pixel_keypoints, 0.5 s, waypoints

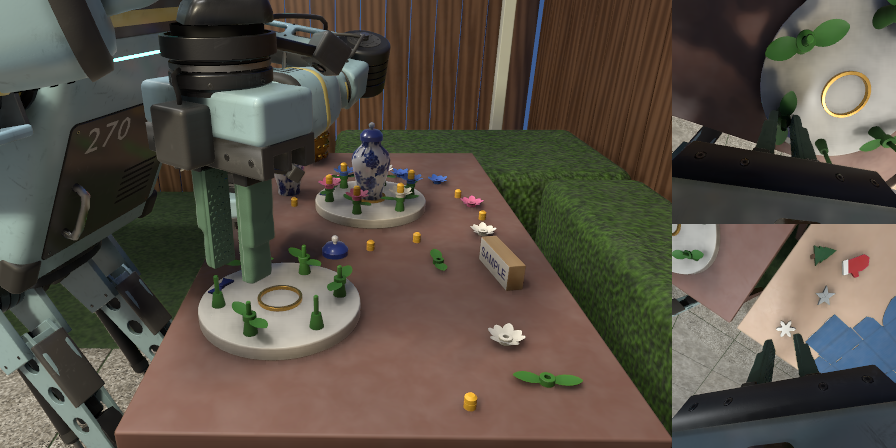R -70 22 395, 1 92 40, 79 24 -57, 27. L -142 54 886, 1 92 40, 17 40 -90, 18. Base. Camera 461, -1 -92 -40

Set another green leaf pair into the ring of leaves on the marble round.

R385291499380532499425559500 L406443500411561492411538507 B500500500
